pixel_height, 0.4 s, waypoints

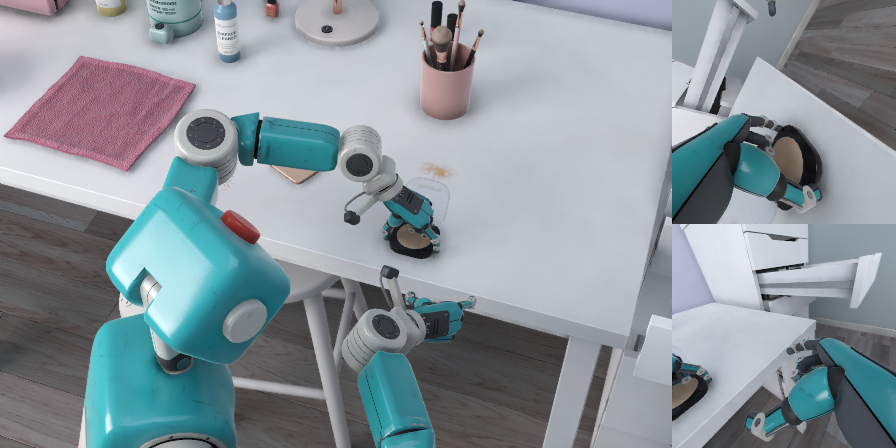R 125 1016 853, 8 50 86, 100 0 -10, 47, tips 10 -8 79, 10 69 80, 4 28 49, -7 27 43, -14 26 39. L 95 1063 993, 2 100 5, -93 0 36, 43, tips 10 5 80, 10 -66 80, 4 -29 42, -6 -27 38, -14 -27 34. Camera 1072, -1 72 70, 100 1 0

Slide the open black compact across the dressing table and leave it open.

R441297056t500500500i500500500m500500500r500500500l501500499 L395220009500531500485t501487501i500514501m500500501r500500500l500500500
